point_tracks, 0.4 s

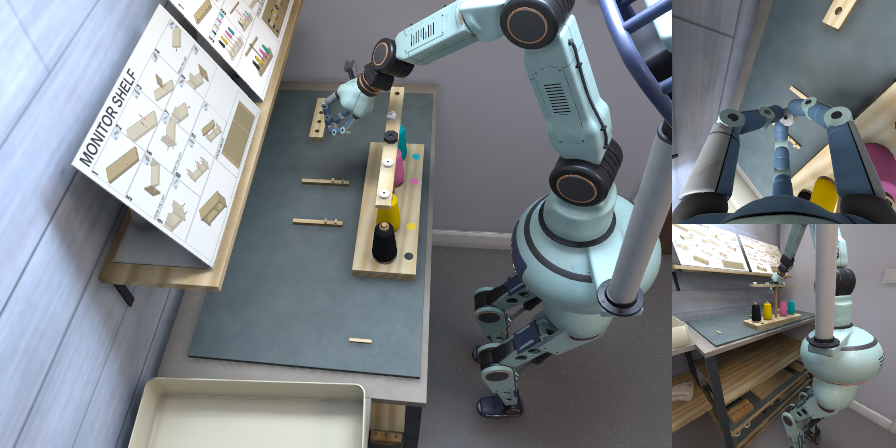R -9 -251 1443, -54 44 72, 82 46 33, 12, tips 0 -9 143, 15 5 145, -16 5 145. Base. Camera 2053, -8 -61 -79
0: (358.5, 93.6, 1.356)
1: (325.9, 119.1, 1.437)
2: (336.5, 125.9, 1.448)
3: (0.000, -0.009, 0.143)
4: (0.015, 0.005, 0.145)
5: (-0.016, 0.005, 0.145)
base: (0.000, 0.000, 0.000)

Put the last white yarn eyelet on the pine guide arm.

0: (393.4, 70.1, 1.306)
1: (360.4, 98.6, 1.392)
2: (367.0, 103.5, 1.397)
4: (0.006, 0.003, 0.141)
5: (-0.006, 0.003, 0.141)
